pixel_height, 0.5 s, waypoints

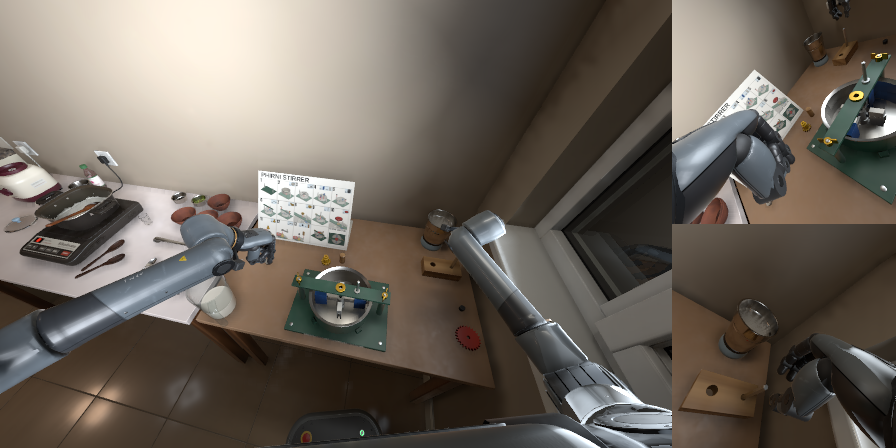R 444 605 483, 14 99 -2, 52 -5 85, 30, tips 17 24 123, 26 70 124, 6 70 124, -13 41 67. L -203 550 388, 1 100 0, -59 1 -81, 0, tips 24 -44 81, 23 -47 123, 6 -43 75, -13 -40 67. Base. Head -4 46. Camera 799, 0 72 69, 100 0 0

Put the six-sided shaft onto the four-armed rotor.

R458253126501500500499t500500500i500499500m500500500r500501500 L267258249500500500501t500500500i500500500m500500500r500500500 B500500500
